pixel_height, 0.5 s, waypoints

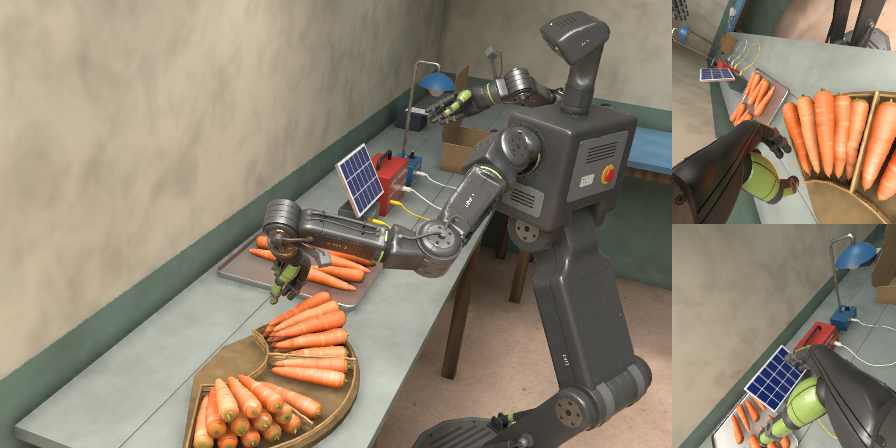R 323 526 1970, -82 49 -30, -21 24 95, 96, tips 15 -12 123, 21 106 124, 4 106 125, -13 107 122, -28 104 102. L -39 777 1362, -30 95 2, -51 -15 -85, 34, tips 15 -22 124, 24 -71 125, 6 -71 126, -10 -40 66, -21 -39 60. Base. Camera 915, 4 41 91, 100 -9 0

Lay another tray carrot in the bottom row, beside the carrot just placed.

R437112388 L277253137519492493501t500500500i500500500m500500500r500500500l500500500 B500500500
